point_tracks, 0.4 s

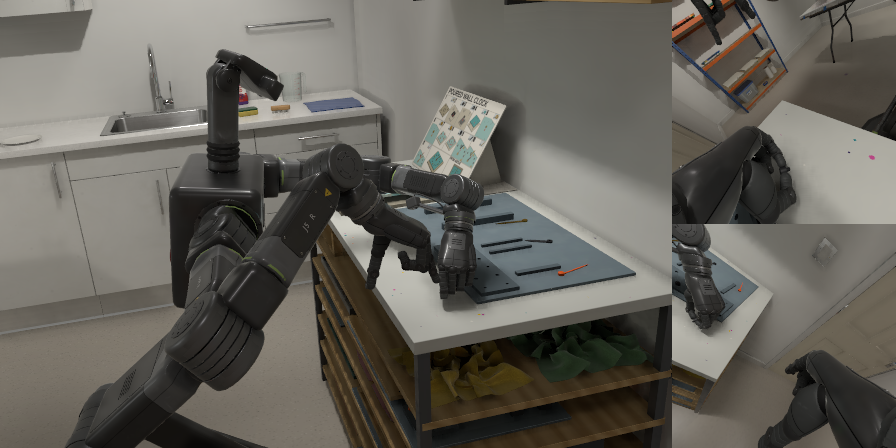R 111 88 1038, 7 93 36, 99 -9 6, 65, tips 15 -9 124, 15 99 126, 7 44 74, -10 40 66, -21 39 60. L 228 151 1351, -3 93 37, 19 -36 91, 2, tips 18 -34 107, 18 -57 108, 7 -44 67, -10 -42 60, -22 -40 54. Base. Camera 645, -7 -93 -36
0: (401.7, 207.9, 0.995)
1: (378.0, 280.2, 1.036)
2: (429.9, 274.9, 1.041)
3: (0.015, -0.009, 0.124)
4: (0.015, 0.099, 0.126)
5: (0.007, 0.044, 0.074)
6: (-0.010, 0.040, 0.066)
7: (-0.021, 0.039, 0.060)
10: (449.2, 242.5, 1.306)
11: (443.6, 292.4, 1.361)
12: (443.2, 297.3, 1.341)
13: (0.018, -0.034, 0.107)
14: (0.018, -0.057, 0.108)
15: (0.007, -0.044, 0.067)
16: (-0.010, -0.042, 0.060)
17: (-0.022, -0.040, 0.054)
base: (0.000, 0.000, 0.000)

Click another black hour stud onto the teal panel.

0: (401.8, 208.0, 0.995)
1: (378.1, 280.3, 1.036)
2: (429.9, 275.1, 1.040)
4: (0.015, 0.103, 0.125)
6: (-0.010, 0.040, 0.065)
10: (434.8, 242.5, 1.312)
11: (445.1, 292.5, 1.359)
12: (444.8, 296.9, 1.341)
13: (0.018, -0.035, 0.106)
14: (0.019, -0.055, 0.107)
17: (-0.021, -0.040, 0.054)
